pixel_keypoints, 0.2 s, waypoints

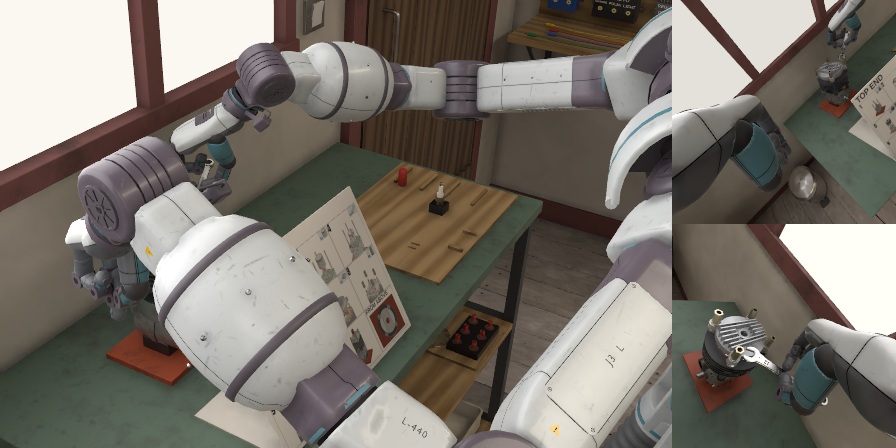R -248 -63 1584, -6 81 58, -100 -4 -6, 0, tips 25 44 133, 27 70 135, 9 54 87. L -265 103 1055, -3 86 51, 67 40 -63, 0, tips 29 -55 100, 26 -61 154, 8 -55 93. Base. Camera 1038, 3 -86 -51

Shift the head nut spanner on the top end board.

R360352496366438498355437497t500504498i500496498m500500499 L270498500t500500500i500501500m500500500 B500500500
